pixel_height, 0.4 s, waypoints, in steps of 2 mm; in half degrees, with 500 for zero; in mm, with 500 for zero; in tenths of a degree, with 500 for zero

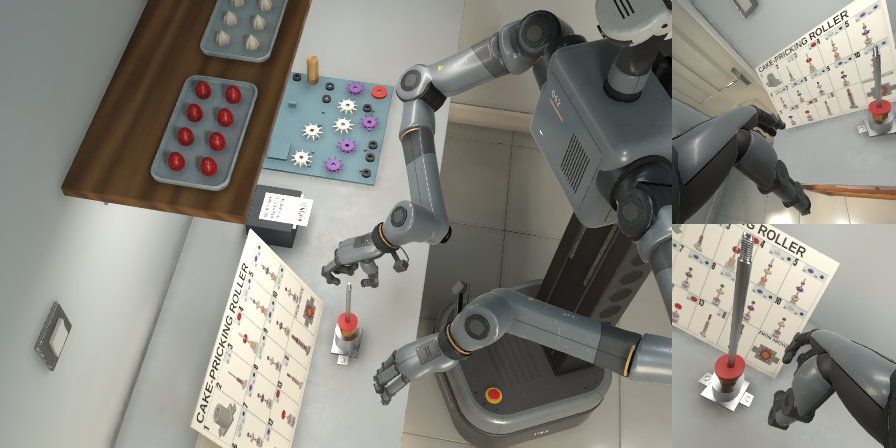R 45 1519 865, -6 97 -22, -98 -1 19, 26, tips 17 17 108, 27 75 108, 6 44 75, -13 40 66. L 150 1388 600, -1 100 0, 96 1 28, 96, tips 17 13 122, 29 -106 123, 6 -107 125, -18 -107 121. Base. Camera 2437, 1 83 56, 100 -1 0

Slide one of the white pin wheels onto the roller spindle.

R342245456502499499495t500501500i500499499m500500499r500500501 L410373525500500499500 B500500500
